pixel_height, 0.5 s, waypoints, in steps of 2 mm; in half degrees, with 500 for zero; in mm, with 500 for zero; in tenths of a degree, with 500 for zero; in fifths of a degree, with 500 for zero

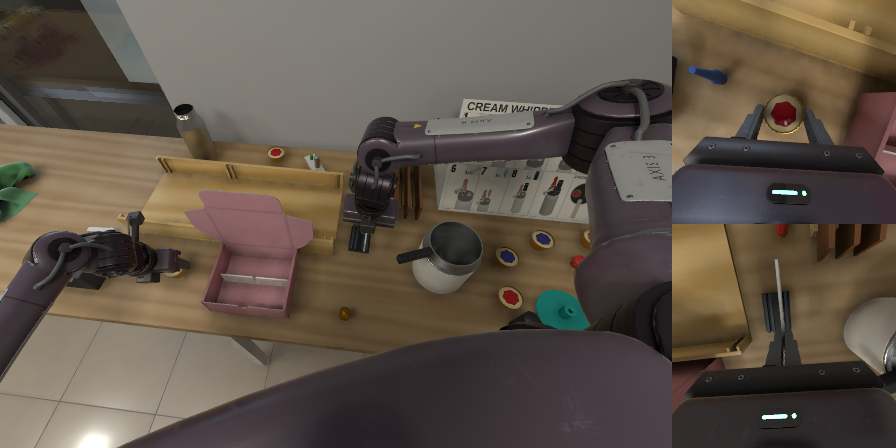R 76 608 391, 3 99 16, 99 0 -17, 2. L -405 675 323, -2 94 34, 100 -1 7, 57. Base. Head -18 56. Camera 1568, 0 83 55, 100 0 0

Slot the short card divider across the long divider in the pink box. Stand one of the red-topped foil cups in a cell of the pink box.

R344252498500498500502 L171265447500500500498 B500500500
